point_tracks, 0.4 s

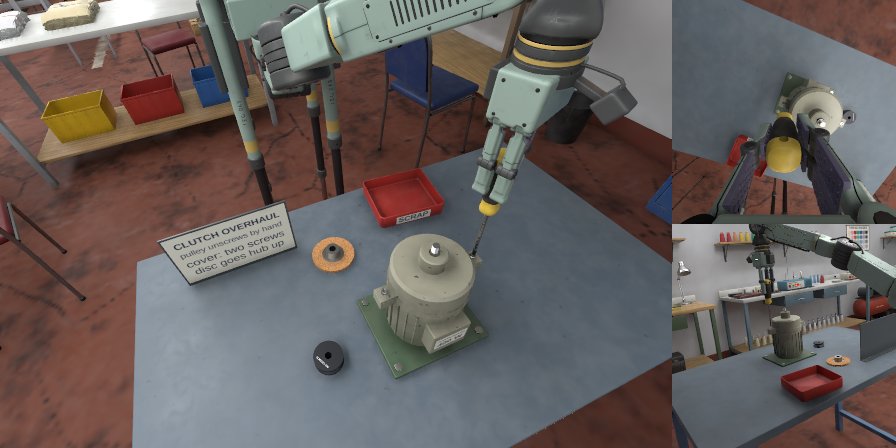R 218 -62 435, 7 67 74, -75 52 -40, 31. Base. Camera 628, -8 -67 -74
0: (534.2, 87.3, 0.346)
1: (510.8, 167.5, 0.445)
2: (489.7, 185.4, 0.424)
base: (0.000, 0.000, 0.000)

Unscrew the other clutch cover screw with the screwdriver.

0: (537.5, 86.5, 0.345)
1: (519.9, 176.8, 0.430)
2: (486.0, 174.5, 0.438)
